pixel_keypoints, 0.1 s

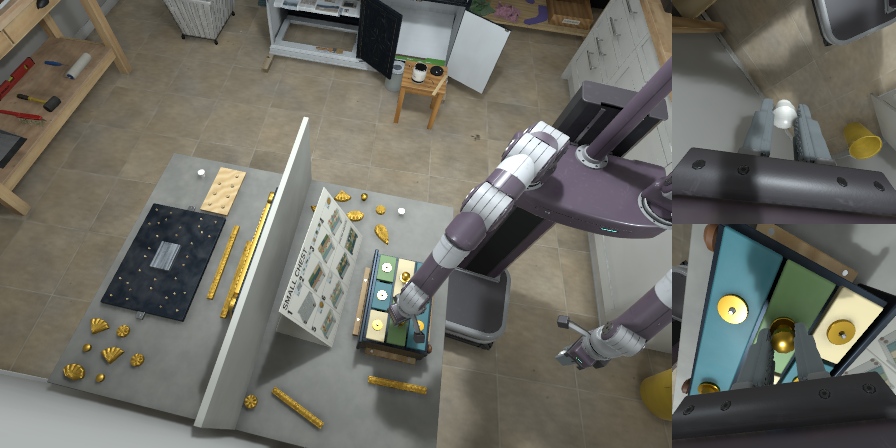R 194 286 1134, -3 49 87, -92 33 -22, 26. L 628 360 1026, -3 49 87, 80 -51 32, 26. Base. Camera 1255, 3 -49 -87

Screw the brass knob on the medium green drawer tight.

R571622500567641496559639505 L755681500729691496725699504 B500500500
